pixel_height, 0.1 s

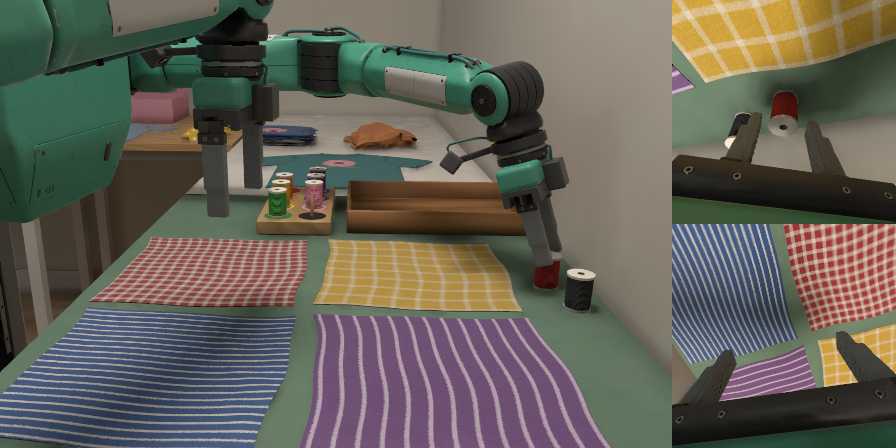R -106 166 659, 0 100 0, 16 0 99, 110. L 277 270 769, 30 94 -16, 49 -1 87, 48. Base. Camera 321, 0 29 96, 100 -1 0

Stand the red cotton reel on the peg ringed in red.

R236189156500500500500 L548263032500500500501 B500500500
